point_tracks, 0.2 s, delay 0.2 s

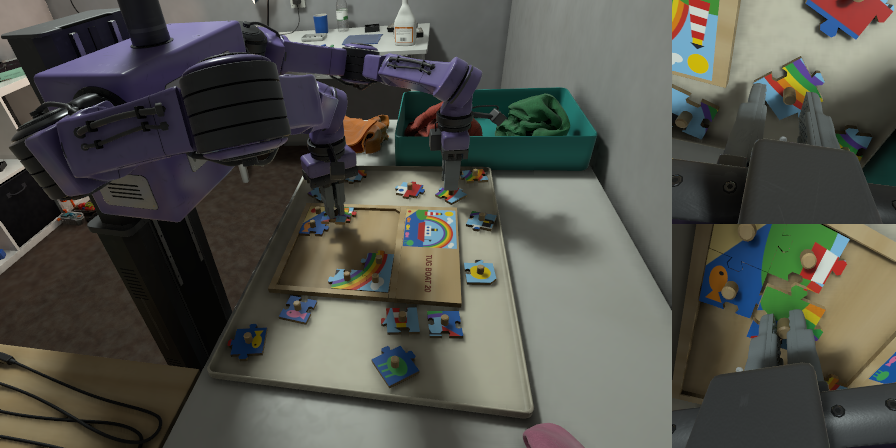R -3 -31 851, 10 81 58, 92 -30 26, 11. L 246 -95 915, 9 81 58, 9 -59 80, 30. Base. Camera 534, -10 -81 -58
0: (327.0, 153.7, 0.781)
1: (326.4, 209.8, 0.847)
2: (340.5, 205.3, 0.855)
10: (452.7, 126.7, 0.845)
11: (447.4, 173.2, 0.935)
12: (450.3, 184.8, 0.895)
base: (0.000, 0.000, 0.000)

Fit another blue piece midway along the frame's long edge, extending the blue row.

0: (327.5, 157.7, 0.784)
1: (327.9, 212.9, 0.851)
2: (340.0, 209.0, 0.858)
10: (454.7, 127.5, 0.853)
11: (449.6, 173.3, 0.943)
12: (452.6, 184.9, 0.903)
